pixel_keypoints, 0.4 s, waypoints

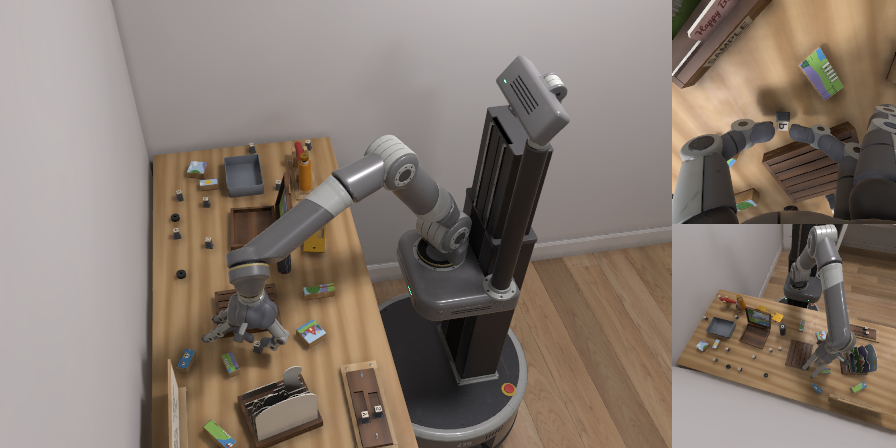R -193 288 1690, -1 71 70, -95 -22 21, 17, tips 0 -23 157, 30 119 162, 0 16 158, -30 119 162. Base. Camera 1433, 1 -71 -71

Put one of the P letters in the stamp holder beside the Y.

R417631502429680502412673503t500499501i500507494m500506502r500505495 B500500500
